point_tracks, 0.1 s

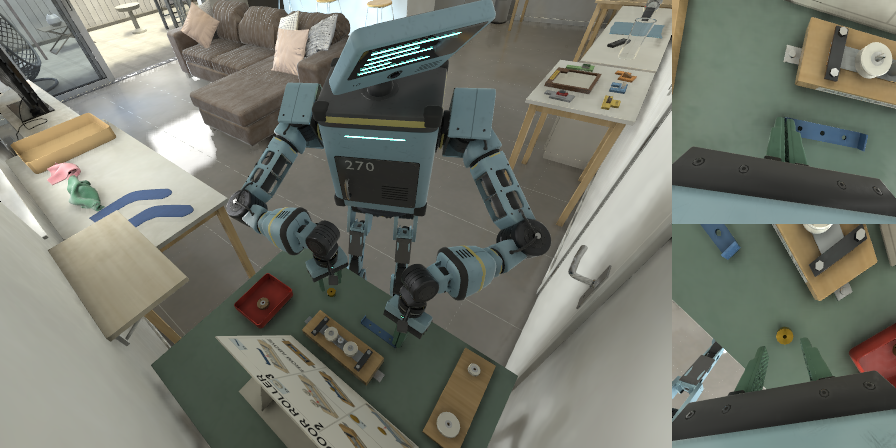R -18 181 963, 8 69 72, -88 38 -27, 45. L 170 322 861, -15 86 49, -76 -42 50, 2. Base. Camera 877, -9 -69 -72
0: (325.3, 258.0, 0.877)
1: (338.6, 277.4, 0.972)
2: (319.6, 286.6, 0.954)
10: (408.8, 308.3, 0.803)
11: (393.7, 337.8, 0.866)
12: (400.5, 342.6, 0.856)
base: (0.000, 0.000, 0.000)

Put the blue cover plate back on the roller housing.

0: (325.3, 258.1, 0.877)
1: (336.2, 275.0, 0.979)
2: (322.0, 289.2, 0.947)
10: (409.3, 305.4, 0.792)
11: (394.2, 335.6, 0.855)
12: (400.6, 340.1, 0.845)
